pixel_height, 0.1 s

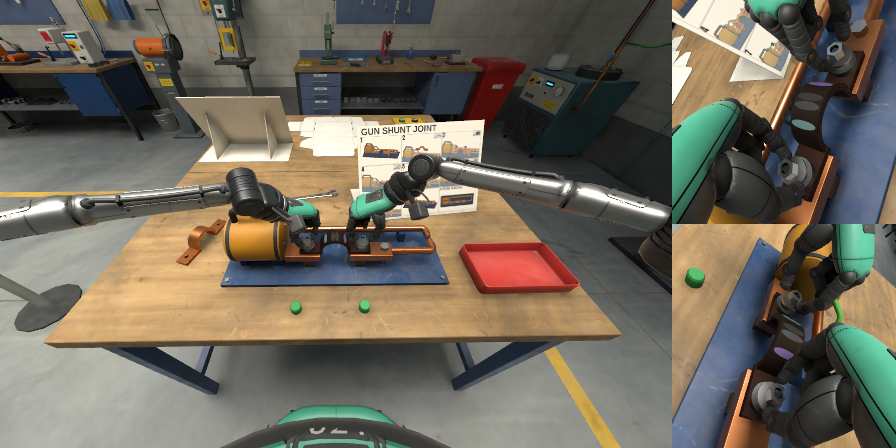R 69 418 378, 1 100 0, -99 1 16, 14, tips 15 27 124, 15 68 125, 7 43 68, -10 43 59, -22 41 54. L -74 420 371, -1 100 -1, -64 -1 -77, 12, tips 16 -29 124, 16 -66 125, 7 -45 62, -10 -42 56, -22 -42 51. Base. Head 0 42. Camera 521, 0 70 71, 100 0 0

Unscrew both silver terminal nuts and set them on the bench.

R362236103500541501501t501500500i500499500m499500505r500498505l501498505 L305238103500542499501t499501500i499501500m500501504r500502502l500501501 B500500500
